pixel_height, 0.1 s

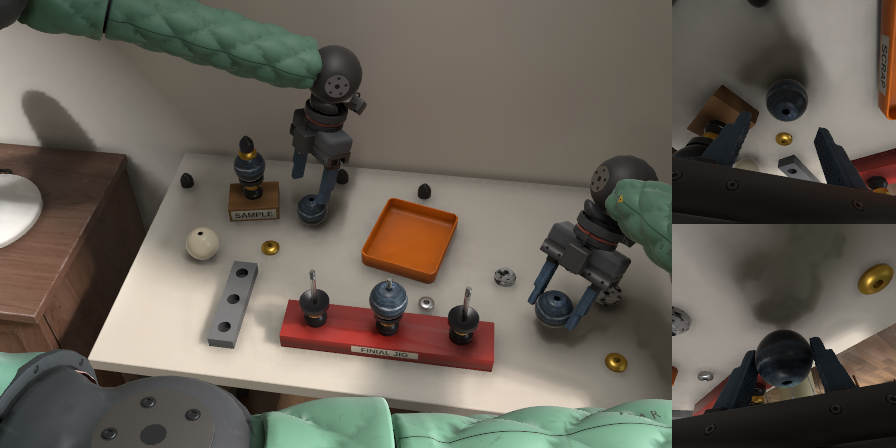R 307 857 655, -37 87 -34, 68 0 -73, 55. L -63 827 907, -22 97 -15, 57 0 -82, 70. Base. Camera 913, -2 71 70, 100 2 0

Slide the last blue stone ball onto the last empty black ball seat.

R538290097500496500490 L310183087 B500500500
